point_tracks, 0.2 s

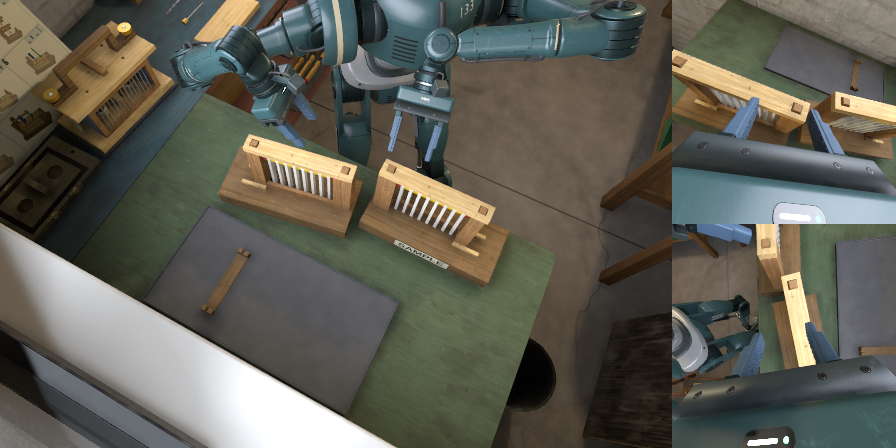R -64 -196 918, 48 47 74, -31 88 -36, 58. L 154 -153 937, -23 91 33, -95 -28 10, 68. Base. Camera 1907, 1 -38 -92
0: (268.8, 85.5, 0.830)
1: (309.8, 111.7, 0.932)
2: (297.0, 142.3, 0.904)
10: (426.5, 90.9, 0.897)
11: (388.8, 143.8, 0.942)
12: (429.8, 154.8, 0.933)
base: (0.000, 0.000, 0.000)

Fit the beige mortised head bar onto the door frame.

done
